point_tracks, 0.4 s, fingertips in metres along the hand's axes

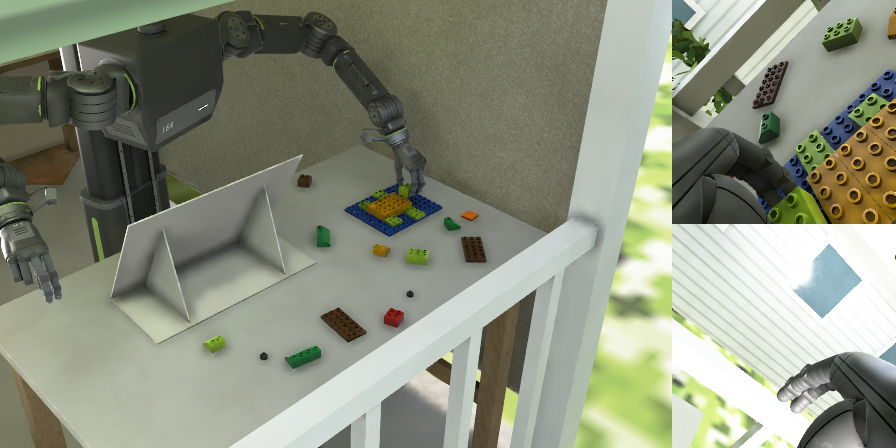R -474 107 1312, 18 94 27, 52 14 -84, 69, tips 13 -2 104, 20 80 106, 5 80 105, -8 34 55, -18 33 50. L 182 -92 2032, 1 84 54, -67 -40 63, 26, tips 13 -20 104, 20 -58 105, 5 -58 105, -9 -36 47, -18 -35 43. Base. Camera 1077, 0 -84 -55
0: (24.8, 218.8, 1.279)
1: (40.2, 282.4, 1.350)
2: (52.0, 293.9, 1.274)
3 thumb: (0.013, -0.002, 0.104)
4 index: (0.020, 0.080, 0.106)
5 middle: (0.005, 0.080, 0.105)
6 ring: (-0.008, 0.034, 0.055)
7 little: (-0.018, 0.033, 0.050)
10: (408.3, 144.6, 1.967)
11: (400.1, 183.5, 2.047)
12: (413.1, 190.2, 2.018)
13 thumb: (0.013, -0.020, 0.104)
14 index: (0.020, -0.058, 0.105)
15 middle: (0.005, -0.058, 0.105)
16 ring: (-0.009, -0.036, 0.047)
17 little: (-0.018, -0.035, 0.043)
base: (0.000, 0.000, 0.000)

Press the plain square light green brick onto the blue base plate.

0: (24.8, 218.8, 1.279)
1: (40.3, 282.4, 1.350)
2: (52.1, 294.0, 1.274)
4 index: (0.020, 0.080, 0.105)
10: (408.0, 149.3, 1.974)
11: (402.0, 189.0, 2.048)
12: (410.7, 193.5, 2.029)
13 thumb: (0.015, -0.048, 0.093)
14 index: (0.018, -0.043, 0.101)
15 middle: (0.004, -0.044, 0.100)
